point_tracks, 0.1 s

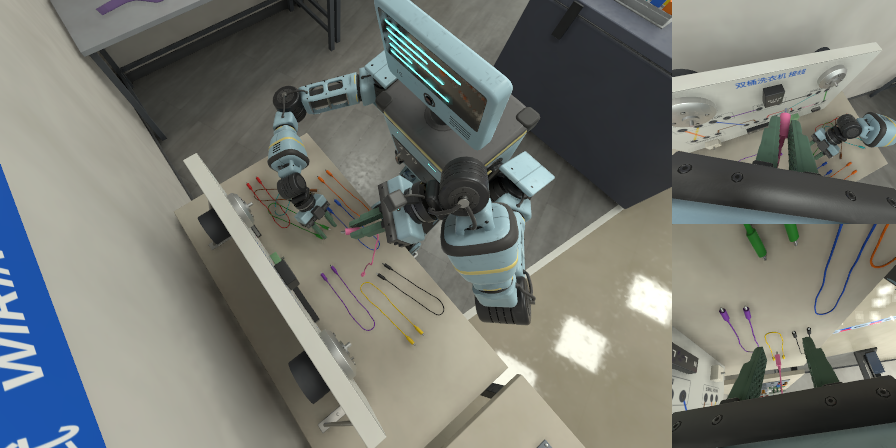R -28 19 1063, 53 66 54, 62 -73 28, 44. L 41 10 591, -74 32 59, -10 -92 38, 12. Base. Camera 1133, -1 -37 -93
0: (307.2, 204.8, 0.998)
1: (321.2, 235.5, 1.054)
2: (332.8, 221.9, 1.072)
10: (411.4, 205.9, 0.519)
11: (355.4, 220.6, 0.597)
12: (357.4, 235.8, 0.585)
base: (0.000, 0.000, 0.000)

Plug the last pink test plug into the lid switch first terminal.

0: (310.3, 207.6, 1.002)
1: (324.1, 238.2, 1.056)
2: (335.8, 224.7, 1.074)
10: (401.1, 181.6, 0.537)
11: (348.2, 201.2, 0.612)
12: (349.3, 210.4, 0.605)
